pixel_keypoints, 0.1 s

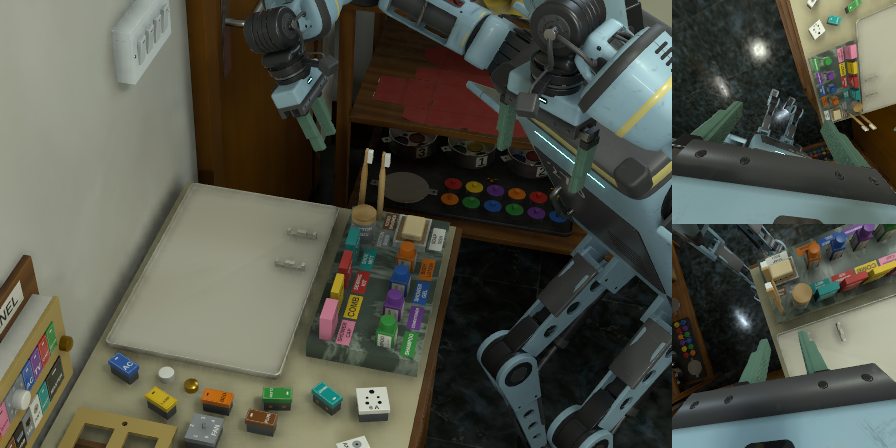R -22 -152 1827, 40 79 46, -34 59 -73, 40. L 267 -83 1384, -3 76 65, -68 -49 54, 110. Base. Camera 1255, 3 -76 -64

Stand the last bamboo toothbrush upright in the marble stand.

R459271497497338505477384489
